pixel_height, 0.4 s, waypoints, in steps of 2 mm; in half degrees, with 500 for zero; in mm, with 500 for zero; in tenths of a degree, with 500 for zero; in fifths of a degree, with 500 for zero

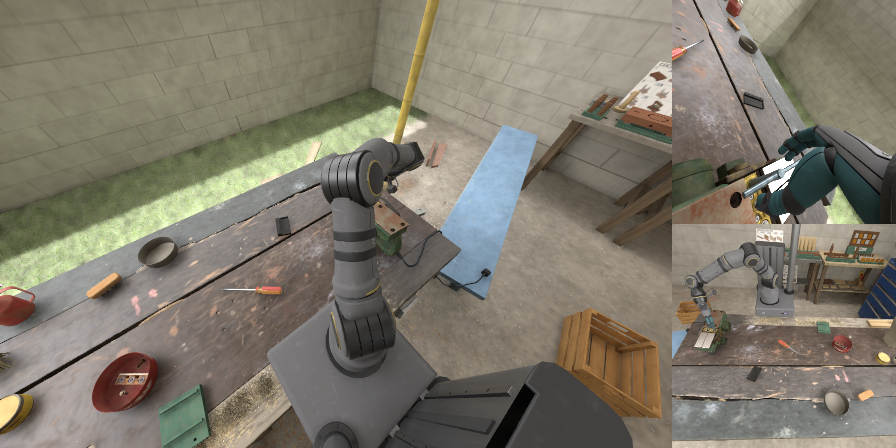R 104 554 566, 1 100 0, -87 1 49, 53, tips 13 6 104, 20 71 105, 6 72 105. Base. Head -38 52. Camera 1559, 0 78 62, 100 0 0

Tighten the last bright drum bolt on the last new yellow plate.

R364194503501591500501t500500500i500500500m500500500 B500500500 E500500
